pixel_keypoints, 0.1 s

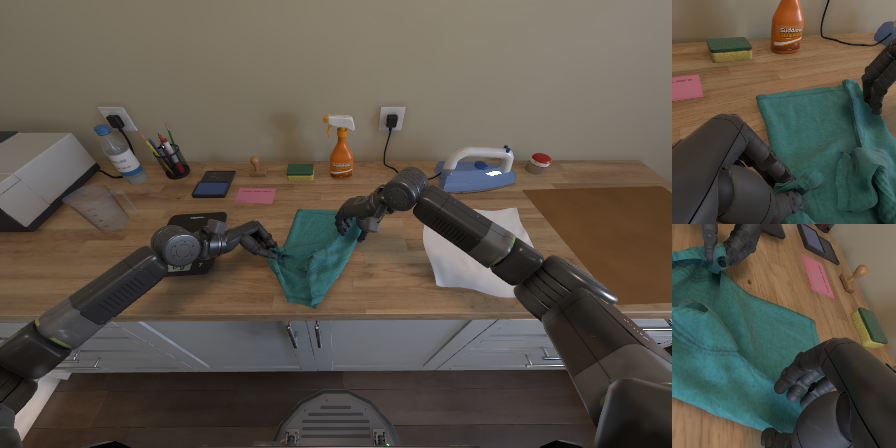R 43 28 672, 0 67 74, -83 -41 37, 34, tips 15 23 124, 21 71 126, 4 72 125, -13 71 122, -28 73 109. L -158 69 647, 67 56 49, -13 74 -66, 1, tips 14 -35 125, 17 -52 126, 5 -50 126, -12 -47 122, -28 -49 109. Base. Head 0 48. Camera 1480, 0 -67 -74

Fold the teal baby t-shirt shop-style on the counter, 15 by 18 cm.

R513464476523520478502508480t500497500i500503500m500503500r500504500l500503500 L398499500437541504439535496t503475490i502515494m500508496r500500500l500500500 B500500500 E499499
